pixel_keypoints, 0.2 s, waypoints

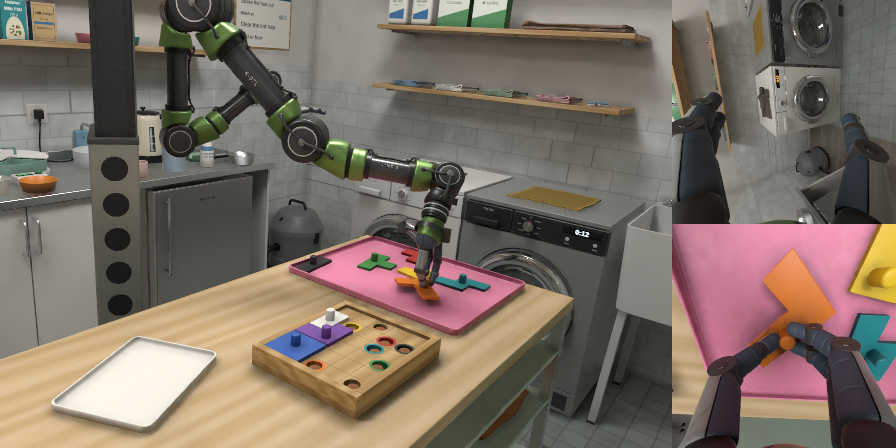R 208 130 1340, -7 96 28, 49 -22 84, 7, tips 0 -11 144, 12 12 146, -12 13 146. L -86 -323 1984, 74 34 58, -44 90 4, 126, tips 0 75 145, 12 -74 147, -12 -74 147. Base. Camera 548, 7 -95 -29

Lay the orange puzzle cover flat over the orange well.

R599494444593572450599570441t500514493i500488495m500485494 L447336500465388500484331500 B500500501
